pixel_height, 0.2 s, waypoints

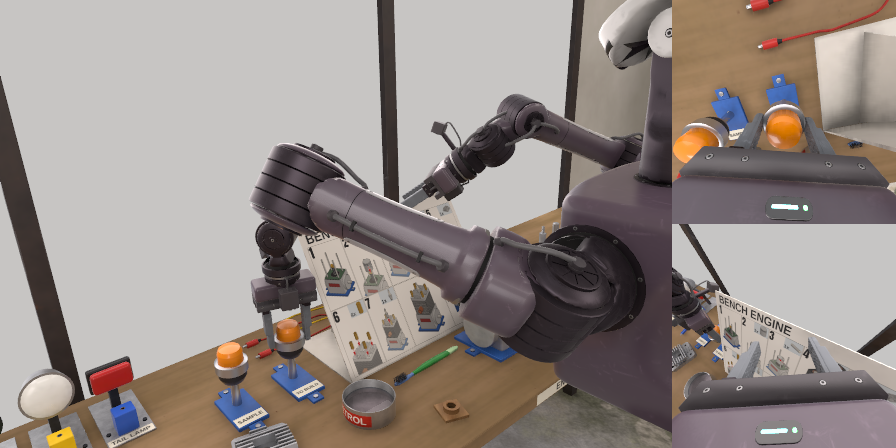R 125 330 1065, -77 58 26, 32 0 95, 69. L -122 521 876, 0 100 0, 94 0 33, 58. Base. Camera 618, -2 33 94, 100 6 0

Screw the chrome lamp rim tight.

R405201289 L288336097500502500490 B500500500
